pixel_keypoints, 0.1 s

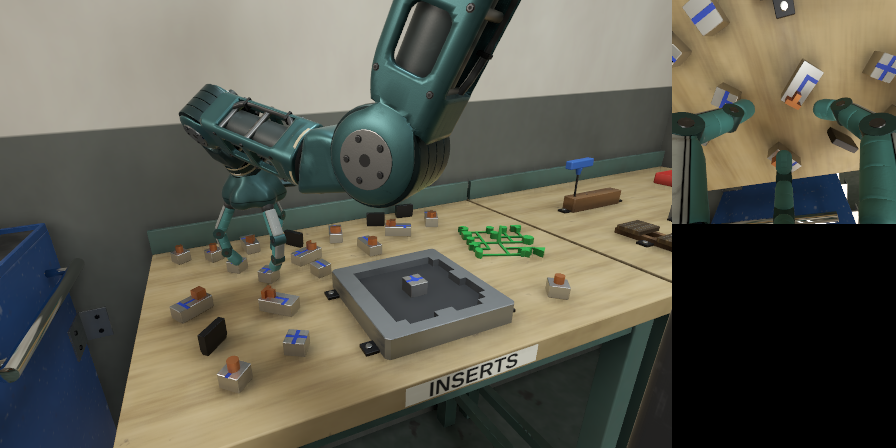R -125 51 636, 4 93 36, -37 35 -86, 66, tips 0 -41 152, 36 21 152, -36 21 152. Base. Camera 366, -5 -93 -36

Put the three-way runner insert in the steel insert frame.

R415442502438528505408562498t500500501i500500500m500500500 B506500497
